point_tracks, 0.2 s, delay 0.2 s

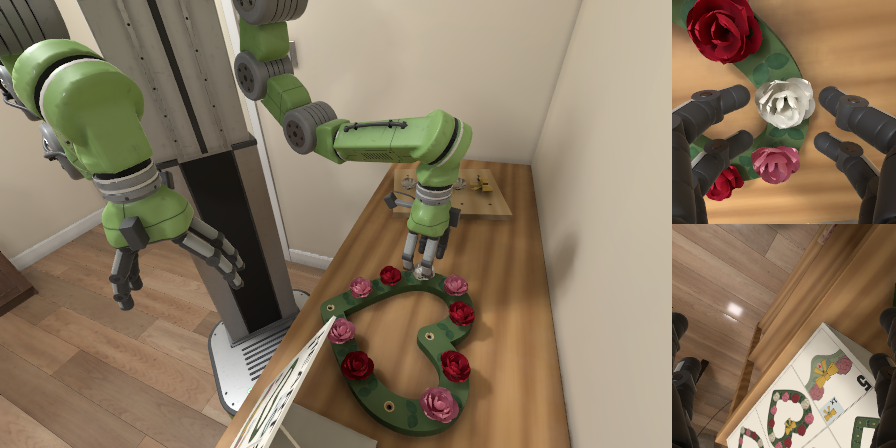R -216 82 439, 9 81 58, 98 -18 10, 126, tips 18 -74 147, 18 74 147, -18 74 147, -18 -74 147. L 182 73 626, 8 81 58, 55 -53 65, 46, tips 19 31 146, 18 -31 146, -18 -31 146, -18 31 146. Base. Camera 512, -8 -81 -58
0: (145.8, 210.7, 0.368)
1: (129.9, 290.8, 0.431)
2: (235.2, 270.7, 0.446)
3: (0.018, -0.074, 0.147)
4: (0.018, 0.074, 0.147)
5: (-0.018, 0.074, 0.147)
6: (-0.018, -0.074, 0.147)
10: (430.4, 210.0, 0.556)
11: (430.3, 249.7, 0.647)
12: (418.6, 269.2, 0.605)
13: (0.019, 0.031, 0.146)
14: (0.018, -0.031, 0.146)
15: (-0.018, -0.031, 0.146)
16: (-0.018, 0.031, 0.146)
base: (0.000, 0.000, 0.000)

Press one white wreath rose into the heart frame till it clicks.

0: (145.6, 210.7, 0.368)
1: (129.8, 290.8, 0.431)
2: (235.1, 270.7, 0.446)
10: (430.1, 211.0, 0.557)
11: (428.0, 253.6, 0.642)
12: (420.4, 266.4, 0.613)
13: (0.019, 0.022, 0.146)
14: (0.018, -0.021, 0.146)
15: (-0.018, -0.021, 0.146)
16: (-0.018, 0.022, 0.146)
